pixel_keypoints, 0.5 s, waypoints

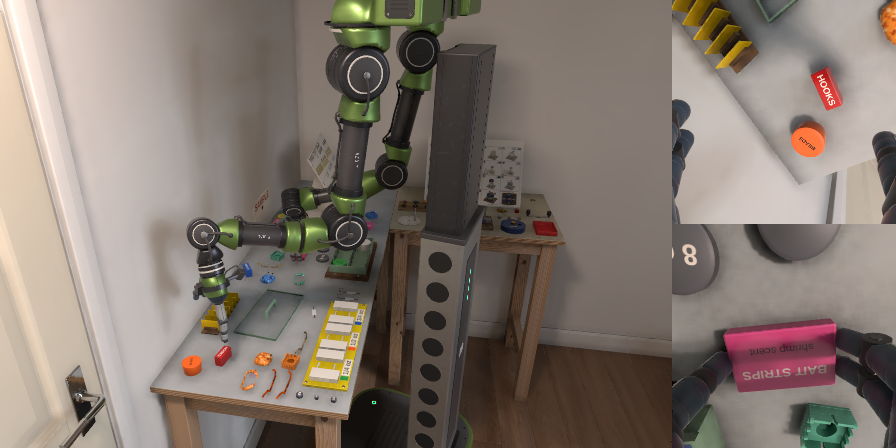R -132 100 1856, 1 91 42, -18 42 -89, 72, tips 0 -46 146, 12 43 146, -12 43 147. L -315 230 1287, -19 74 65, 55 63 -55, 126, tips 0 75 145, 12 -74 147, -12 -74 147. Base. Camera 893, -1 -91 -42

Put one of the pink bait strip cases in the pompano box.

R464476488468515485463529492t500512499i500490499m500490499 L378587500 B500500500
